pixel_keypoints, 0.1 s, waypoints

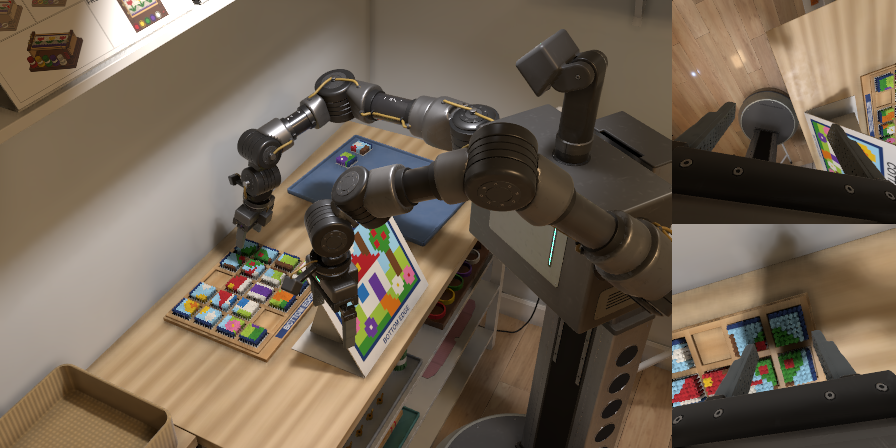R -224 28 2009, -22 66 72, 52 -54 66, 65. L -5 171 1399, 3 79 61, -45 -54 71, 110. Base. Camera 1330, -3 -79 -61

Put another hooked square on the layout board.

R442437535425496535443470534 L494565499481608499513675499 B500500500
